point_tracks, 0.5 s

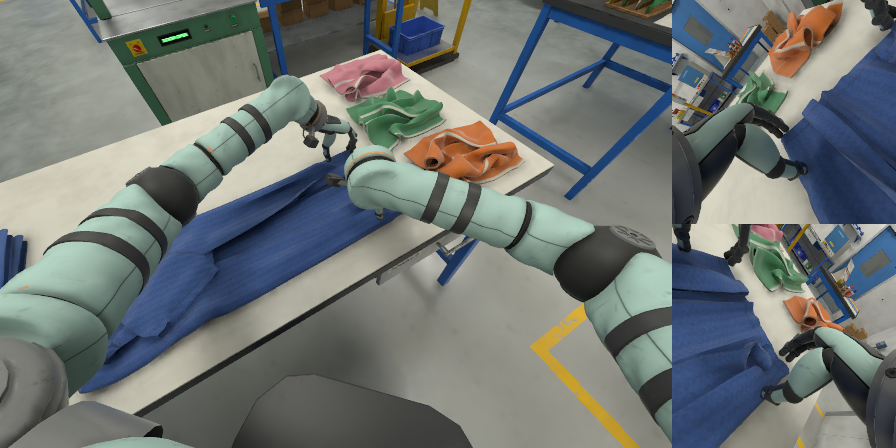R 110 -40 591, 5 55 83, 61 -68 41, 49, tips 12 8 104, 18 70 105, 3 70 105. L 9 -177 693, 5 55 83, -86 45 -25, 49, tips 13 -9 104, 18 -70 105, 4 -70 105. Base. Head 14 46. Camera 1306, -4 -56 -83
0: (394.5, 162.6, 0.491)
1: (378.2, 214.9, 0.577)
2: (395.6, 193.7, 0.605)
3: (0.012, 0.008, 0.104)
4: (0.018, 0.070, 0.105)
5: (0.003, 0.070, 0.105)
10: (336.5, 108.9, 0.593)
11: (326.7, 157.3, 0.685)
12: (350.4, 146.7, 0.702)
13: (0.013, -0.009, 0.104)
14: (0.018, -0.070, 0.105)
15: (0.004, -0.070, 0.105)
base: (0.000, 0.000, 0.000)
head: (0.250, 0.801)

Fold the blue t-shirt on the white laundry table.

0: (391.3, 172.3, 0.508)
1: (376.2, 221.4, 0.594)
2: (393.6, 200.6, 0.622)
3: (0.013, 0.008, 0.104)
10: (336.2, 115.7, 0.606)
11: (326.5, 162.3, 0.698)
12: (349.8, 151.7, 0.715)
13: (0.013, -0.008, 0.104)
